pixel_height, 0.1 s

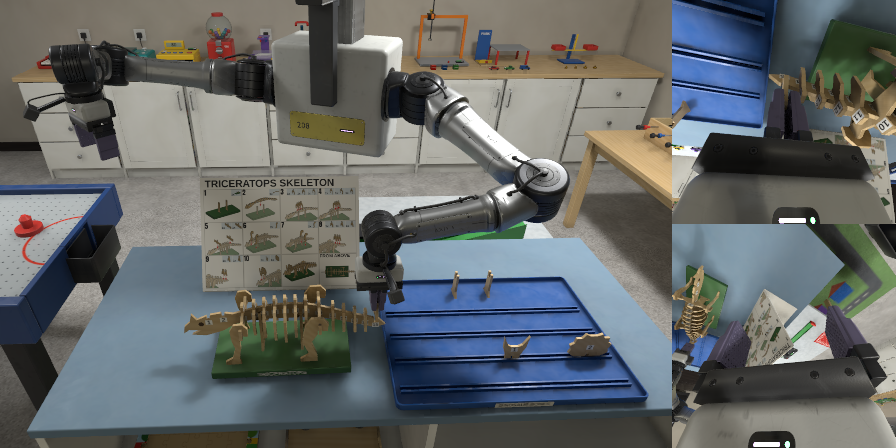R -514 394 935, 0 100 0, -73 0 69, 94. L 92 674 753, 0 100 -2, -100 0 -6, 5. Base. Camera 813, 0 53 84, 100 0 0

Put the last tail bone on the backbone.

R098145420 L376301138500500500495
